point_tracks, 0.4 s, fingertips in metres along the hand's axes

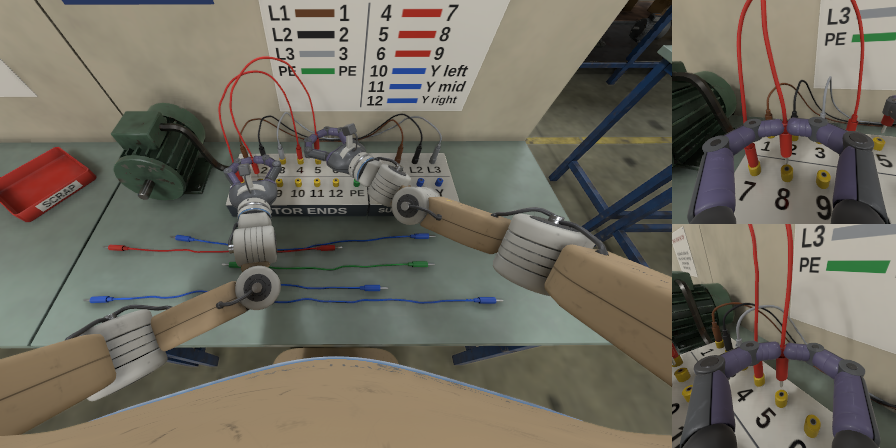R -52 -215 643, -67 -59 45, 74 -56 37, 1, tips 0 -11 129, 0 7 129. L -187 -149 600, -21 -79 57, 98 -18 11, 1, tips 0 10 129, 0 -7 129. Base. Head 0 57. Camera 563, 0 -54 -84
0: (347.9, 156.9, 0.589)
1: (309.6, 134.8, 0.639)
2: (316.4, 130.9, 0.647)
3 thumb: (0.000, -0.011, 0.129)
4 index: (0.000, 0.007, 0.129)
10: (252.8, 195.9, 0.531)
11: (255.8, 155.5, 0.601)
12: (246.2, 156.9, 0.599)
13 thumb: (0.000, 0.010, 0.129)
14 index: (0.000, -0.007, 0.129)
base: (0.000, 0.000, 0.000)
head: (-0.001, 0.999)

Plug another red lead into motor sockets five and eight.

0: (348.4, 159.7, 0.595)
1: (310.6, 137.3, 0.645)
2: (317.0, 133.6, 0.652)
3 thumb: (0.000, 0.002, 0.121)
4 index: (0.000, -0.012, 0.116)
10: (254.2, 198.2, 0.540)
11: (256.2, 157.8, 0.608)
12: (247.2, 159.2, 0.606)
13 thumb: (0.000, -0.002, 0.120)
14 index: (0.000, 0.012, 0.116)
